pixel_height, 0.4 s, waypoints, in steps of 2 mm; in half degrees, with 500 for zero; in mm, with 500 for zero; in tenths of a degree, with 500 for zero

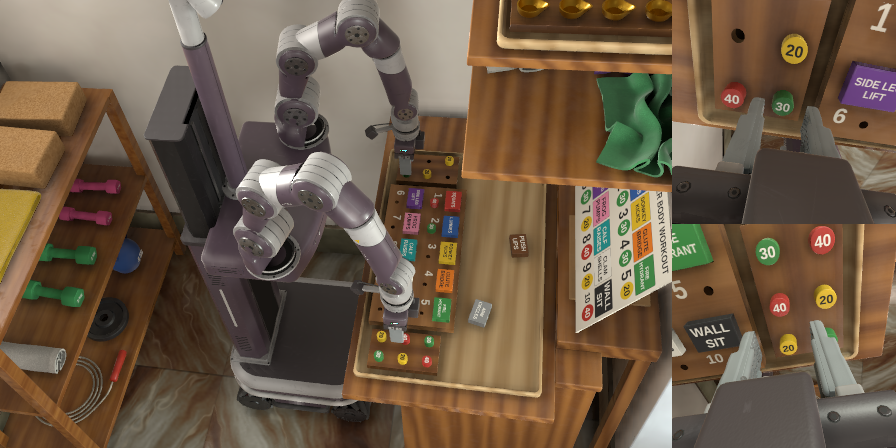R -19 1568 828, -1 100 1, -17 1 -99, 47. L 24 1594 1320, -1 100 -1, -17 -1 -99, 36. Base. Camera 2443, -8 81 58, 99 10 0

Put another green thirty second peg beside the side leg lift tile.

R398326438 L406163423501500500500 B500500500
